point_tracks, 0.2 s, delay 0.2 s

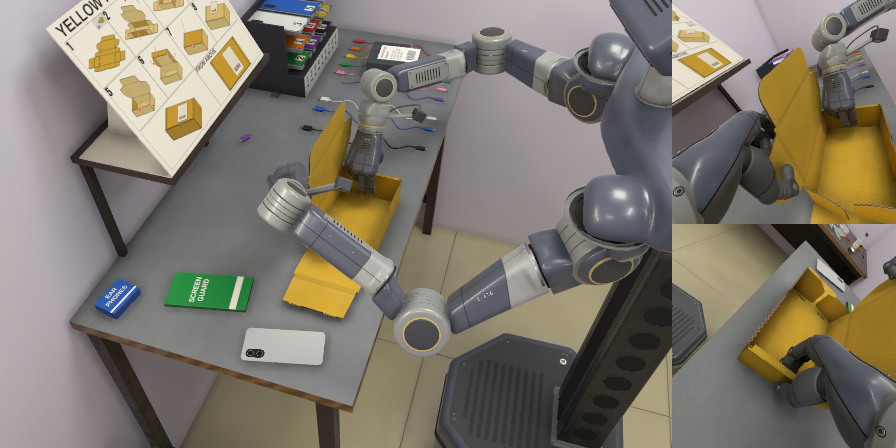R 82 -93 1425, 5 57 82, -31 79 -53, 4, tips 16 39 124, 23 58 124, 6 58 122, -10 43 54, -22 41 51. L -60 -53 1209, 17 39 91, 23 88 -42, 17, tips 17 -24 106, 17 -70 108, 7 -43 74, -10 -40 66, -21 -39 60. Base. Camera 1005, -2 -69 -73
0: (369.4, 149.6, 1.327)
1: (371.1, 179.9, 1.432)
2: (368.2, 187.5, 1.419)
3: (0.016, 0.039, 0.124)
4: (0.023, 0.058, 0.124)
5: (0.006, 0.058, 0.122)
6: (-0.010, 0.043, 0.054)
7: (-0.022, 0.041, 0.051)
10: (291.2, 168.6, 1.101)
11: (307.1, 204.7, 1.202)
12: (303.3, 188.8, 1.217)
13: (0.017, -0.024, 0.106)
14: (0.017, -0.070, 0.108)
15: (0.007, -0.043, 0.074)
16: (-0.010, -0.040, 0.066)
17: (-0.021, -0.039, 0.060)
base: (0.000, 0.000, 0.000)

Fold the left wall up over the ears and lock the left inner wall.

0: (368.8, 149.8, 1.328)
1: (370.3, 180.7, 1.431)
2: (367.9, 187.0, 1.421)
3: (0.018, 0.068, 0.110)
4: (0.022, 0.050, 0.121)
5: (0.006, 0.051, 0.119)
6: (-0.011, 0.044, 0.056)
7: (-0.021, 0.041, 0.051)
10: (290.7, 168.7, 1.102)
11: (306.7, 204.8, 1.203)
12: (302.9, 188.8, 1.218)
13: (0.016, -0.025, 0.106)
